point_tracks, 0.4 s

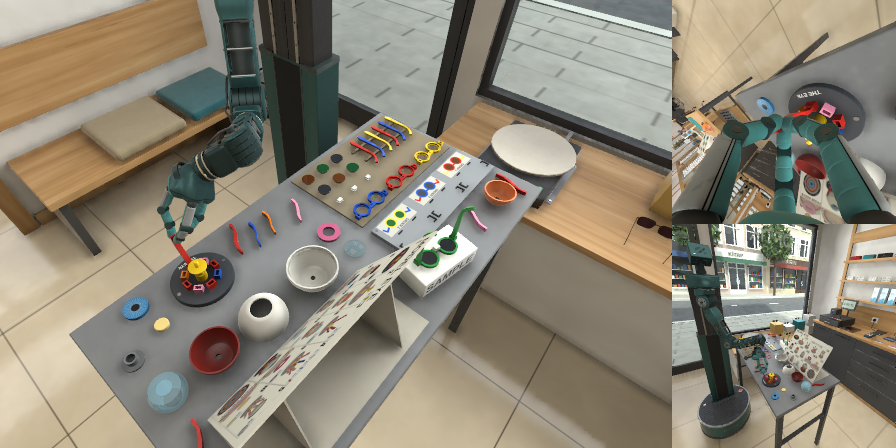R -339 22 851, -39 87 32, 92 39 6, 1, tips 0 -10 153, 4 2 151, -10 6 153. Base. Camera 759, 1 -66 -75
0: (192.2, 182.8, 0.813)
1: (172.4, 231.2, 0.851)
2: (181.7, 235.0, 0.852)
3: (0.000, -0.010, 0.153)
4: (0.004, 0.002, 0.151)
5: (-0.010, 0.006, 0.153)
base: (0.000, 0.000, 0.000)

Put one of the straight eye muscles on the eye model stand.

0: (192.3, 183.5, 0.814)
1: (169.8, 230.7, 0.851)
2: (184.7, 236.7, 0.853)
3: (0.000, -0.017, 0.153)
4: (0.012, 0.007, 0.152)
5: (-0.016, 0.009, 0.153)
